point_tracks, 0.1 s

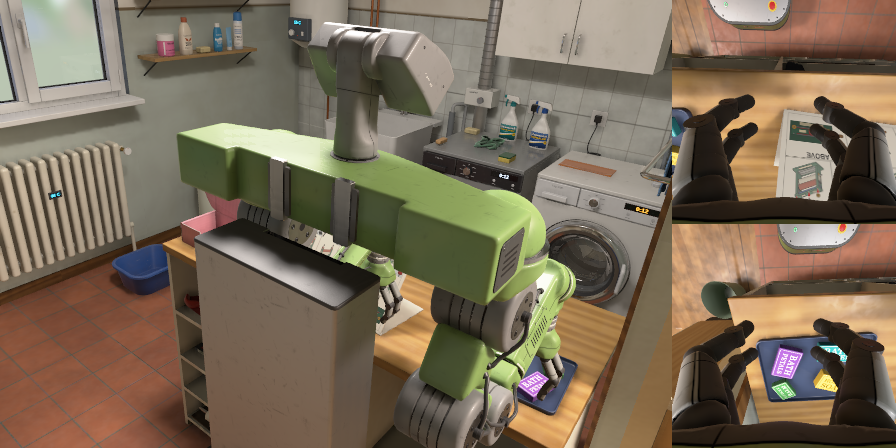R 408 338 1147, -4 90 43, -77 -30 56, 66, tips 18 -41 147, 18 41 147, -18 41 147, -18 -41 147. L 98 219 1367, -3 90 43, -78 -29 55, 65, tips 18 41 147, 18 -41 147, -18 -40 146, -18 41 147. Base. Camera 1739, 4 -90 -43
0: (535.5, 334.5, 1.095)
1: (544.2, 389.1, 1.123)
2: (505.5, 370.7, 1.171)
3: (0.018, -0.041, 0.147)
4: (0.018, 0.041, 0.147)
5: (-0.018, 0.041, 0.147)
6: (-0.018, -0.041, 0.147)
10: (376.3, 267.6, 1.316)
11: (359.7, 301.8, 1.391)
12: (386.9, 314.6, 1.343)
13: (0.018, 0.041, 0.147)
14: (0.018, -0.041, 0.147)
15: (-0.018, -0.040, 0.146)
16: (-0.018, 0.041, 0.147)
base: (0.000, 0.000, 0.000)

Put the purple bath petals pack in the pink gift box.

0: (535.1, 334.3, 1.095)
1: (544.0, 388.9, 1.123)
2: (505.1, 370.5, 1.171)
10: (376.0, 267.5, 1.316)
11: (359.5, 301.8, 1.391)
12: (386.8, 314.5, 1.344)
13: (0.018, 0.040, 0.147)
base: (0.001, -0.008, 0.000)
